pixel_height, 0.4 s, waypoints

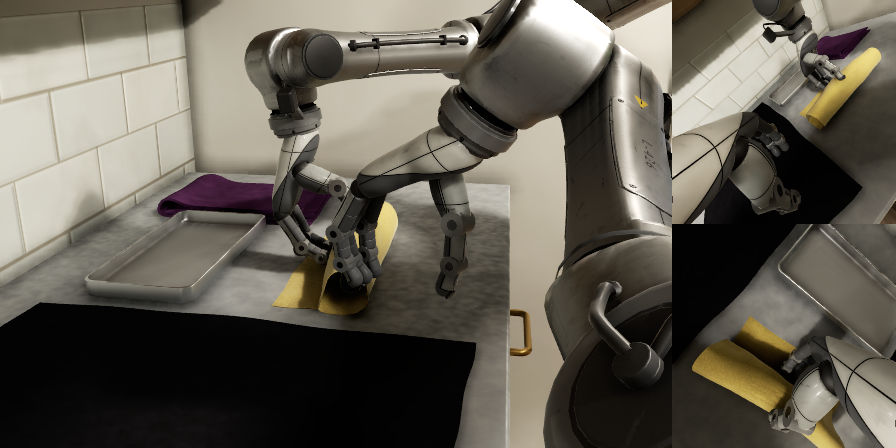R 8 309 858, 72 67 -16, -65 74 14, 44, tips 13 19 134, 25 78 135, 7 80 135, -11 76 131. L 59 253 612, 0 100 0, 88 0 -48, 59, tips 12 -13 134, 25 -88 136, 7 -89 135, -11 -90 131. Base. Camera 354, -1 32 95, 100 2 0

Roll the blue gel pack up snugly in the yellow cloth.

R324235048508500533508t499497500i500507500m500506500r500509500 L406271101500500500501t500500500i500500500m500500500r500500500 B500500500
